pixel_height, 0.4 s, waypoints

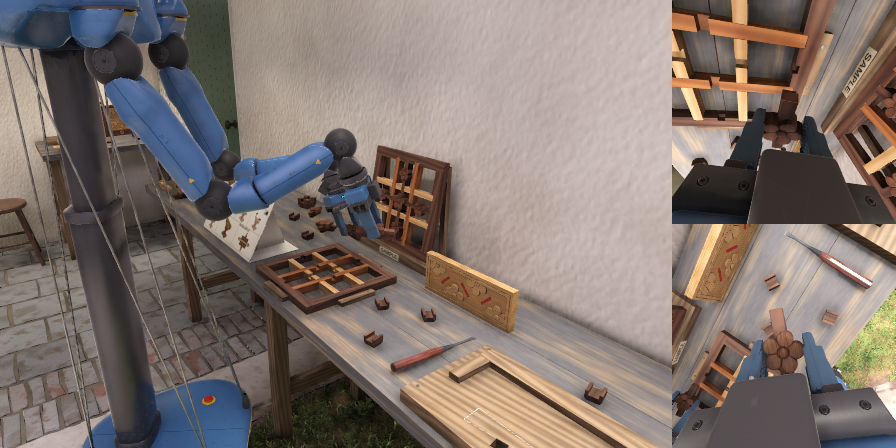R 89 444 1125, 37 93 1, -23 11 -97, 42. L 38 570 1445, 31 94 -13, 81 -19 56, 42. Base. Camera 714, 0 36 93, 100 1 0

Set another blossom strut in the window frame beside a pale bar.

R374227270500500500490 L340260083480503510490 B500500500
